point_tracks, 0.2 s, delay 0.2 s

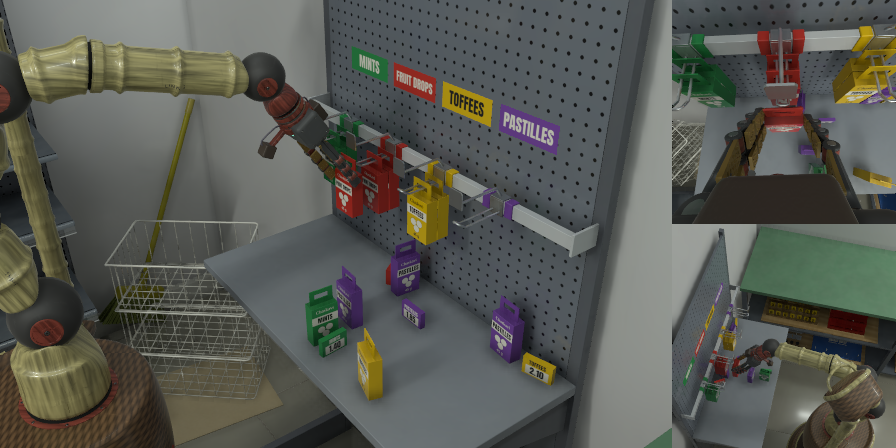R 12 -103 1405, 50 53 68, 56 40 -72, 57. Base. Camera 924, -4 -86 -51
0: (309.0, 133.0, 1.323)
1: (330.2, 164.0, 1.433)
2: (352.4, 177.6, 1.377)
base: (0.000, 0.000, 0.000)

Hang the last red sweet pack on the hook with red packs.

0: (320.9, 134.7, 1.341)
1: (341.5, 165.3, 1.449)
2: (363.0, 178.6, 1.395)
